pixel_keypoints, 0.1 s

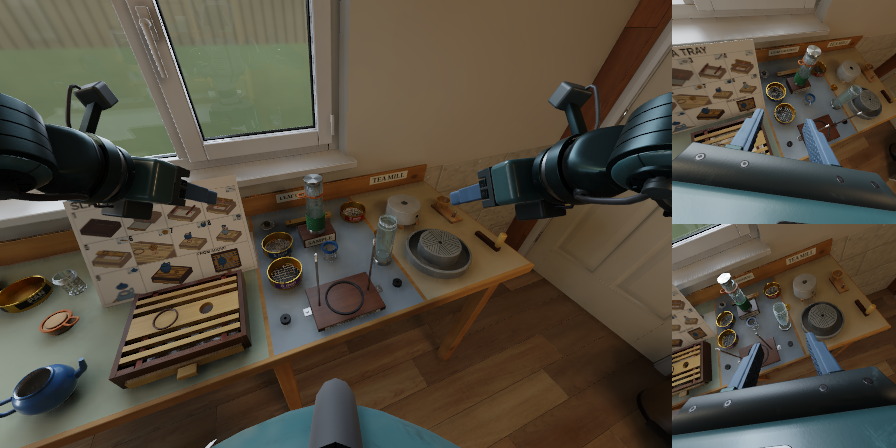R 224 -45 387, -14 6 99, 98 -12 15, 59. L -230 -46 388, 13 7 99, 98 11 -14, 56. Base. Head 0 39. Camera 1416, 0 -78 -63

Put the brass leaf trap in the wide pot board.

R717427498617460499662452499 L275426497376459498333452498 B515474436 E500500
